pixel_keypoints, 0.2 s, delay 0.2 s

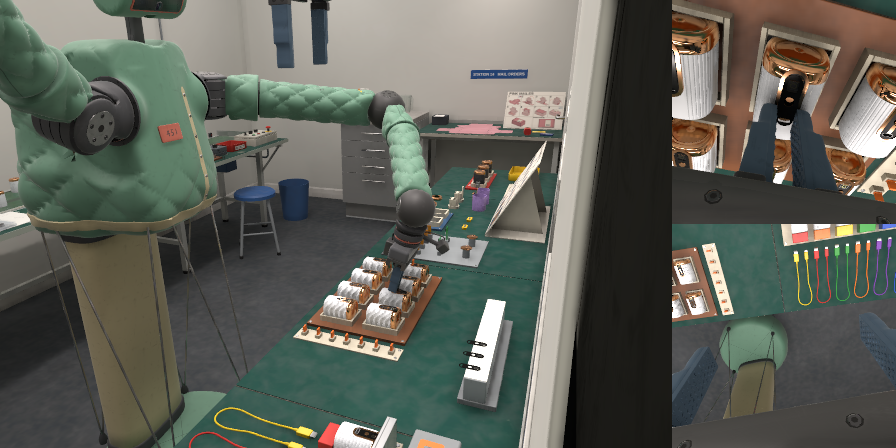R -44 -228 682, 3 94 33, -33 32 -89, 110. L 144 150 1222, -18 89 41, -41 31 -86, 13. Camera 624, -3 -94 -33

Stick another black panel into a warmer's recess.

R463121500484248500447252500 L569528501556595503559588498
